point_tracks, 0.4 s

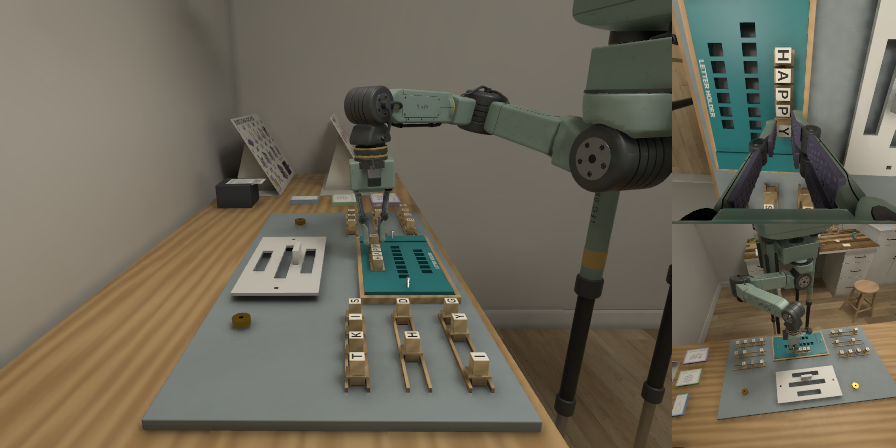R 76 18 839, 6 95 30, -100 5 4, 17. Base. Camera 340, -2 -95 -30
0: (370.5, 172.6, 0.803)
1: (382.2, 231.4, 0.838)
2: (363.5, 232.4, 0.839)
base: (0.000, 0.000, 0.000)

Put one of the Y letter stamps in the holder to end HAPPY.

0: (370.8, 177.2, 0.806)
1: (381.2, 235.7, 0.841)
2: (364.9, 236.6, 0.842)
